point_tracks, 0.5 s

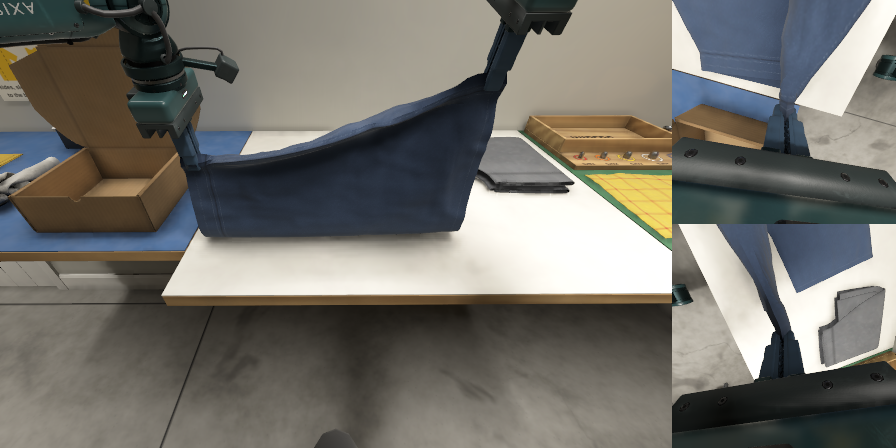R 210 -195 408, 0 61 79, -1 -79 61, 2. L -226 -101 483, -1 68 74, 0 74 -68, 3. Base. Head 0 38. Camera 1186, 0 -79 -61
0: (539.8, -38.3, 0.312)
1: (494.5, 81.7, 0.401)
2: (489.1, 73.2, 0.414)
10: (161.4, 82.5, 0.394)
11: (190.2, 163.9, 0.475)
12: (194.8, 155.2, 0.491)
base: (0.000, 0.000, 0.000)
head: (0.000, 0.661)

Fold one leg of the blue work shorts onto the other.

0: (540.3, -38.7, 0.312)
1: (494.7, 81.1, 0.401)
2: (489.3, 72.4, 0.415)
10: (161.3, 82.4, 0.395)
11: (190.3, 163.3, 0.476)
12: (194.4, 155.4, 0.490)
head: (0.000, 0.664)
